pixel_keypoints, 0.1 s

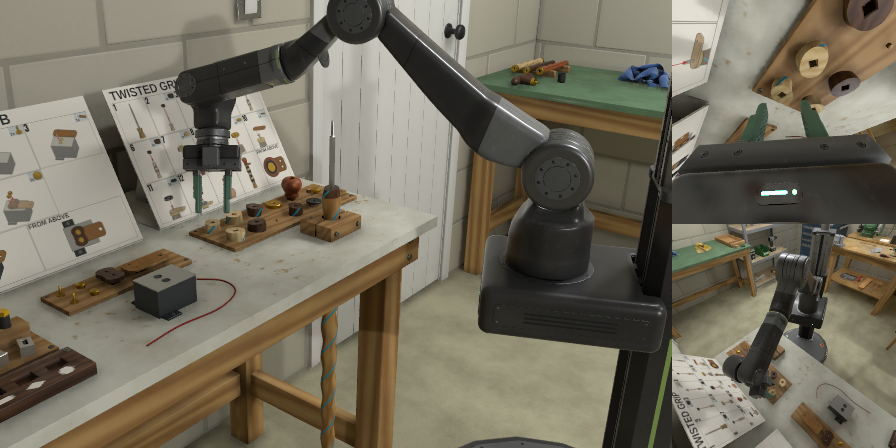R -244 -33 1514, 1 100 -5, 100 -1 5, 44. Base. Camera 600, 2 -93 -37

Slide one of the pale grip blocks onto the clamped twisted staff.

R377387501 B500500500
